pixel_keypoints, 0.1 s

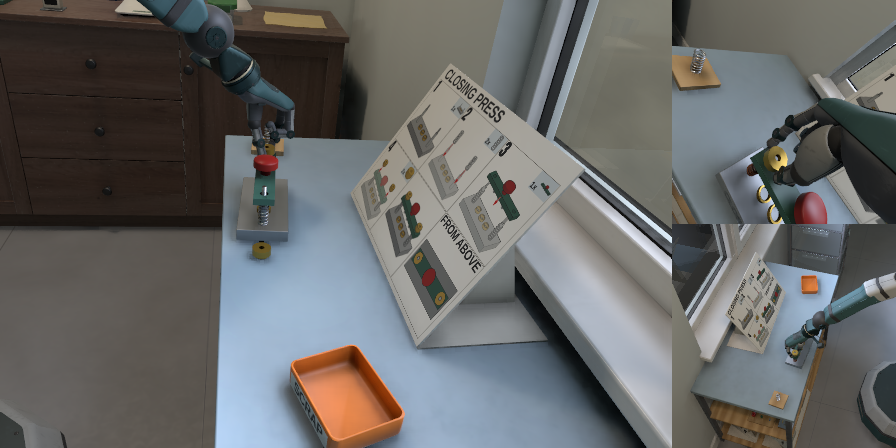R -121 -140 996, -10 85 51, 87 -18 47, 8, tips 1 28 125, 30 58 126, 7 45 74. Camera 502, 10 -85 -51

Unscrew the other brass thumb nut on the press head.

R435286500424385499440382501t497496500i501505500m500500500
